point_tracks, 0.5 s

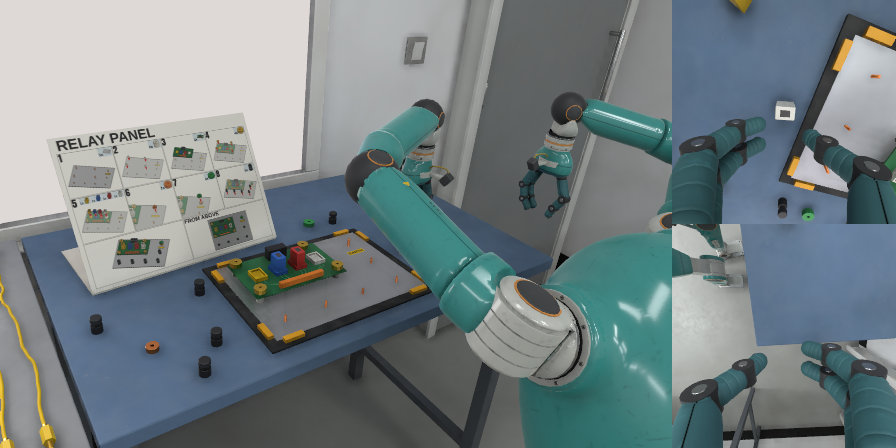R 479 -40 1261, -9 89 46, -57 -42 71, 34, tips 0 -26 146, 12 25 146, -12 25 147. L 166 -15 1215, -8 88 46, -63 31 -71, 37, tips 0 28 145, 12 -26 146, -12 -26 146. Base. Camera 623, 8 -89 -46
0: (553.1, 157.9, 1.206)
1: (548.7, 210.6, 1.242)
2: (529.6, 201.5, 1.279)
3: (0.000, -0.026, 0.146)
4: (0.012, 0.025, 0.146)
5: (-0.012, 0.025, 0.147)
10: (416.5, 167.2, 1.159)
11: (401.6, 220.4, 1.195)
12: (415.0, 212.8, 1.235)
13: (0.000, 0.028, 0.145)
14: (0.012, -0.026, 0.146)
15: (-0.012, -0.026, 0.146)
base: (0.000, 0.000, 0.000)

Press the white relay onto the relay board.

0: (552.0, 157.9, 1.207)
1: (547.8, 210.5, 1.243)
2: (528.8, 201.5, 1.281)
3: (0.000, -0.025, 0.145)
5: (-0.012, 0.024, 0.146)
10: (415.5, 167.5, 1.161)
11: (400.8, 220.7, 1.196)
12: (414.1, 213.0, 1.236)
13: (0.000, 0.027, 0.145)
base: (0.002, 0.000, 0.002)
